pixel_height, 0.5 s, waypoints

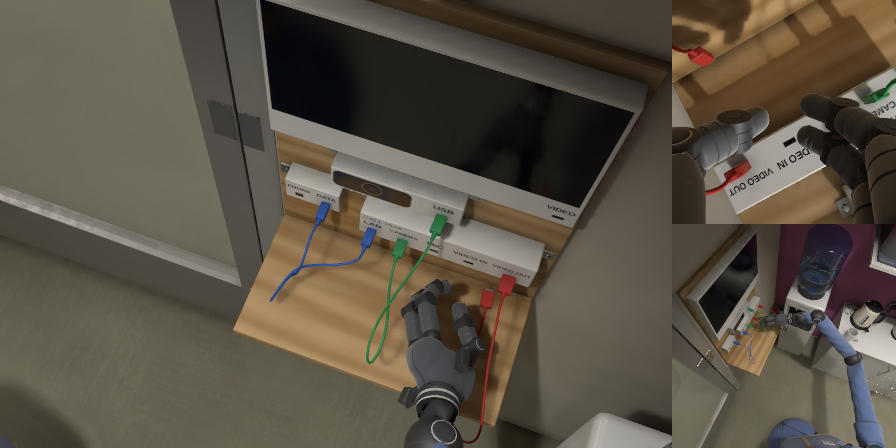R 179 1253 460, 17 41 90, -75 -53 39, 25, tips 0 -24 176, 15 23 178, -15 23 178. Base. Camera 1398, 1 90 43, 100 -1 0

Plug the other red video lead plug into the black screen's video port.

R476299063489517487499t500501500i500500500m500500501 B500500500
